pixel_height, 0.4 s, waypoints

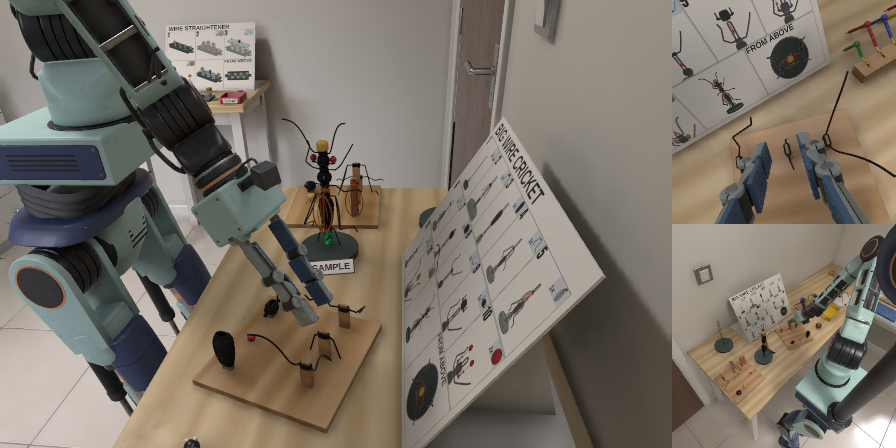R -53 383 484, 51 83 -23, -41 0 -91, 33. Base. Camera 489, -2 49 87, 100 5 0

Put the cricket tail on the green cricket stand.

R319321071 B500500500
